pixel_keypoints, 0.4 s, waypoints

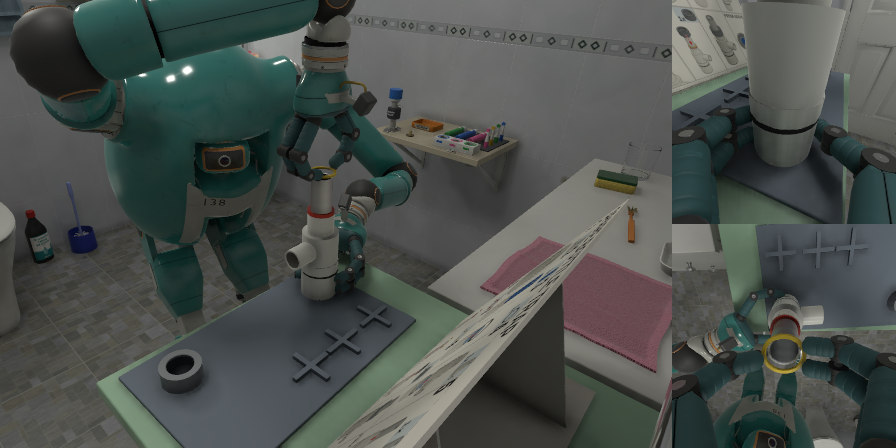R -19 -72 646, -4 86 51, -66 36 -66, 32, tips 0 -26 130, 12 23 130, -12 23 130. L -25 85 738, -34 60 -73, -94 -20 27, 50, tips 0 34 145, 12 -33 146, -12 -34 146. Camera 1254, 4 -88 -47

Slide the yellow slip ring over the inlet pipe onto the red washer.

R486326519493441510476453526t500502499i500499500m500498499 L507508500468570497500581503t500466489i500528491m500529491
